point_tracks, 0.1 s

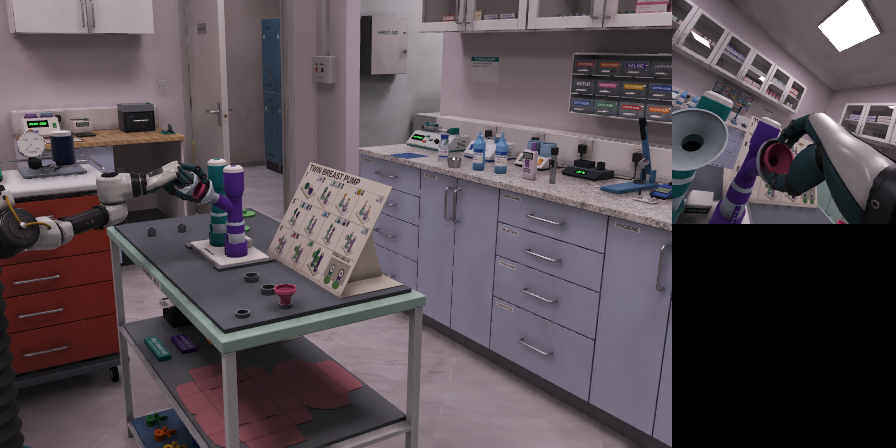R -382 -100 1840, 75 43 50, 58 -80 -17, 45, tips 14 14 125, 24 74 125, 6 75 125, -10 43 56, -22 42 51. Base. Camera 613, 0 -97 -26
0: (156.8, 165.6, 1.780)
1: (188.9, 196.2, 1.846)
2: (201.9, 176.9, 1.835)
3: (0.014, 0.014, 0.125)
4: (0.024, 0.074, 0.125)
5: (0.006, 0.075, 0.125)
6: (-0.010, 0.043, 0.056)
7: (-0.022, 0.042, 0.051)
base: (0.000, 0.000, 0.000)

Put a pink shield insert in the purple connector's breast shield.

0: (159.8, 167.1, 1.767)
1: (192.0, 194.8, 1.841)
2: (202.4, 180.1, 1.833)
3: (0.015, 0.027, 0.123)
4: (0.023, 0.069, 0.125)
5: (0.006, 0.069, 0.124)
6: (-0.010, 0.043, 0.055)
7: (-0.021, 0.042, 0.051)
